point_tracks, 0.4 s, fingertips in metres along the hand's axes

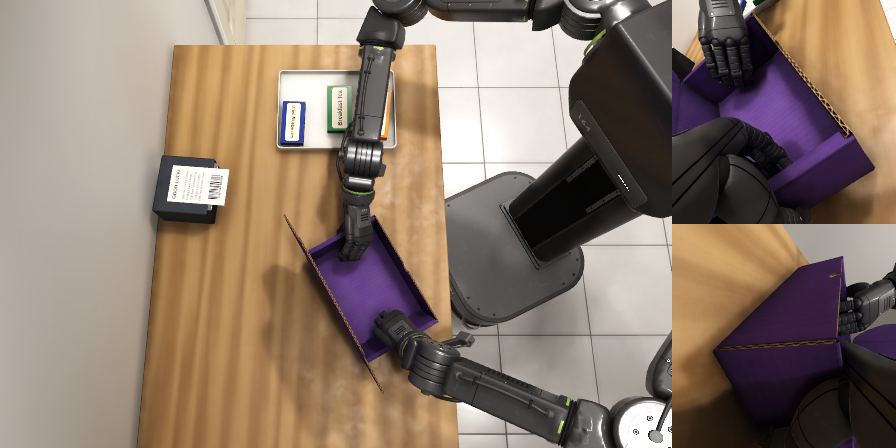R 17 43 1064, -49 49 72, 45 85 -26, 24, tips 13 21 105, 17 57 106, 3 58 105, -11 58 102, -23 60 92. L 127 213 1007, 11 39 91, 57 73 -38, 33, tips 13 -18 104, 18 -63 105, 3 -65 105, -10 -65 102, -23 -63 92. Base. Camera 1056, 0 -26 -96
0: (375.0, 215.0, 0.977)
1: (338.1, 234.8, 1.070)
2: (348.0, 253.4, 1.058)
3 thumb: (0.013, 0.021, 0.105)
4 index: (0.017, 0.057, 0.106)
5 middle: (0.003, 0.058, 0.105)
6 ring: (-0.011, 0.058, 0.102)
7 little: (-0.023, 0.060, 0.092)
10: (400.9, 319.0, 0.898)
11: (409.1, 344.1, 0.997)
12: (392.1, 321.8, 1.018)
13 thumb: (0.013, -0.018, 0.104)
14 index: (0.018, -0.063, 0.105)
15 middle: (0.003, -0.065, 0.105)
16 ring: (-0.010, -0.065, 0.102)
17 little: (-0.023, -0.063, 0.092)
base: (0.000, 0.000, 0.000)

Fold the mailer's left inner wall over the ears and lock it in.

0: (374.8, 216.0, 0.983)
1: (337.8, 236.3, 1.075)
2: (347.0, 253.6, 1.064)
3 thumb: (0.013, 0.024, 0.104)
4 index: (0.017, 0.058, 0.105)
10: (407.8, 322.3, 0.900)
11: (406.9, 343.5, 1.004)
12: (396.0, 329.1, 1.015)
13 thumb: (0.013, -0.023, 0.104)
14 index: (0.018, -0.058, 0.105)
15 middle: (0.003, -0.060, 0.105)
17 little: (-0.023, -0.058, 0.092)
